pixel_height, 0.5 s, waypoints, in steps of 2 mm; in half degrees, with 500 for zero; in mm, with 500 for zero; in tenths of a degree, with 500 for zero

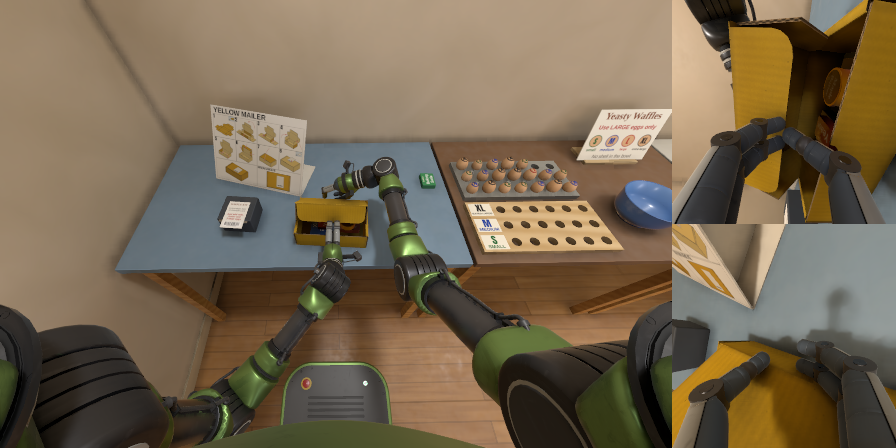R -17 694 608, -49 83 27, 87 43 26, 28, tips 0 -24 146, 12 23 146, -12 20 146. L -8 653 446, 2 4 100, 1 100 -4, 0, tips 0 7 144, 12 -7 146, -12 -5 146. Base. Camera 1592, 0 82 57, 100 0 0

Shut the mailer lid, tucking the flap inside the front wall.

R330195449500501500501t500501499i500500500m500501500 L333227467439495476534t500516502i500480501m500478501 B500500500
